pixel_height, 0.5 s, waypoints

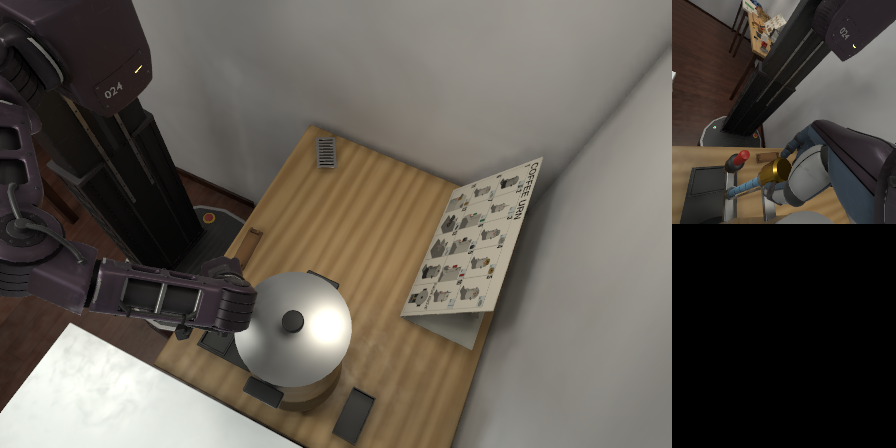R -166 818 289, 0 100 0, -41 0 91, 22, tips 13 15 105, 12 63 105, 6 36 62, -8 33 56, -18 33 50. Base. Camera 1152, 4 88 47, 100 -5 0

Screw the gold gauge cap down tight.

R220290334500507500494t499501500i500491500m500500500r500500500l501500499 B500500500
